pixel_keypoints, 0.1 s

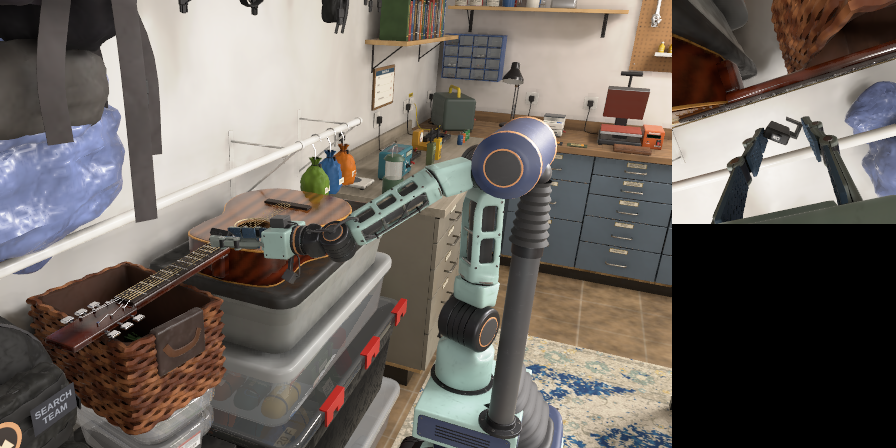R -248 29 1319, -90 -3 43, -42 28 -86, 57. Camera 1622, 3 -94 -35

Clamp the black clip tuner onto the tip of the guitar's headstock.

R422532464384520462367535468
